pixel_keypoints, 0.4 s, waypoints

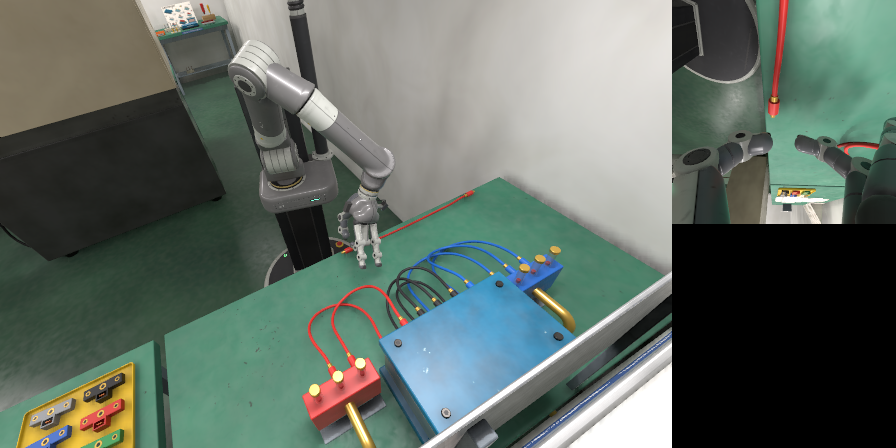R 42 60 1000, -29 82 49, 47 57 -68, 26, tips 0 -26 158, 30 125 157, 0 23 160, -30 125 157. Base. Camera 811, -12 -71 -70

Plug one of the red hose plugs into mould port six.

R526481520510519519515529526t500500500i500499500m500500500r500499500 B500500500
